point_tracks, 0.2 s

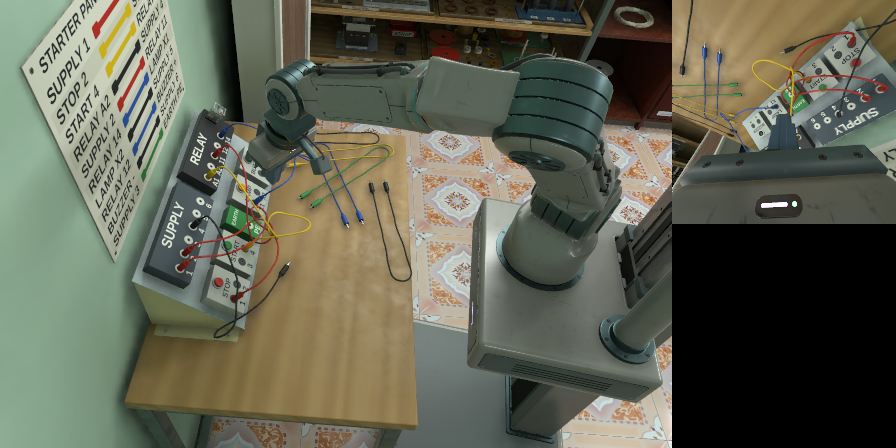R -112 -86 918, -25 46 85, -68 54 -50, 0. Base. Camera 1692, 6 -64 -77
0: (283.5, 133.8, 0.816)
1: (276.3, 172.0, 0.923)
2: (268.0, 177.6, 0.913)
base: (0.000, 0.000, 0.000)

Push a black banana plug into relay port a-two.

0: (308.2, 166.9, 0.811)
1: (296.5, 192.9, 0.923)
2: (287.1, 197.6, 0.914)
